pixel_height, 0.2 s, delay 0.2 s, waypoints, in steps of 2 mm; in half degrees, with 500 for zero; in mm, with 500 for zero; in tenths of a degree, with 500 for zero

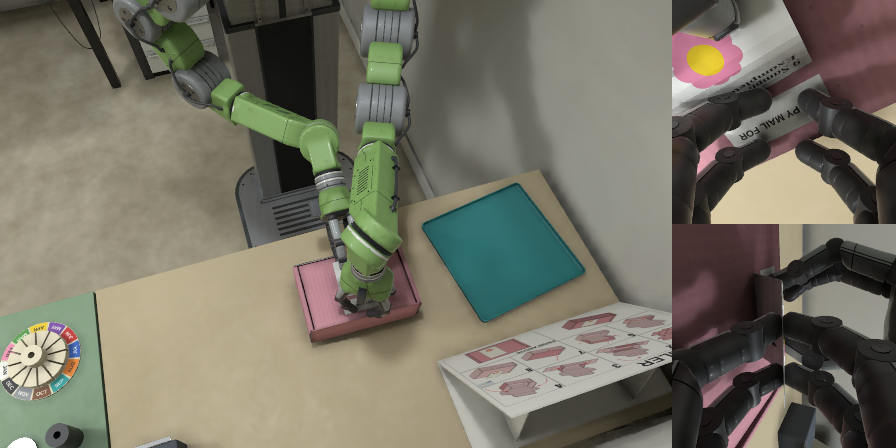R 37 929 427, 25 36 -90, 10 -93 -35, 0, tips 18 -6 145, 18 6 146, -18 5 147, -18 -6 146. L 63 957 354, 1 100 -4, 96 -2 -27, 15, tips 19 15 147, 18 -15 146, -18 -16 147, -18 16 147. Base. Camera 1826, 1 88 48, 100 -1 0

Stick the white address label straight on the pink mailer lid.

R350261447500500500500t501500500i500499500m500499500r500501500 L363301431501499501505t499500501i500496502m500501501r500501501 B501501500
